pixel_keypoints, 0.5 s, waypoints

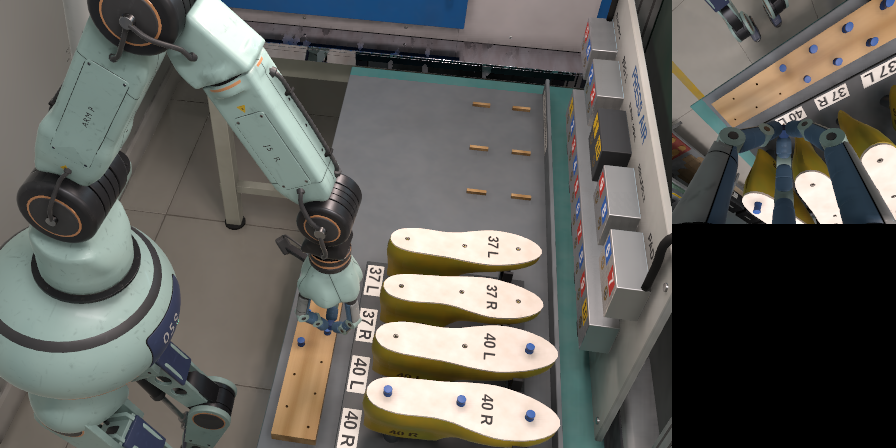R -9 150 1200, 0 67 74, 94 -26 24, 7, tips 0 -11 146, 9 5 146, -11 6 145. Base. Camera 1137, 0 -68 -74

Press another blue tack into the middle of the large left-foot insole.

R562551452551631456564626455t500512493i484490489m517490489 B500500500
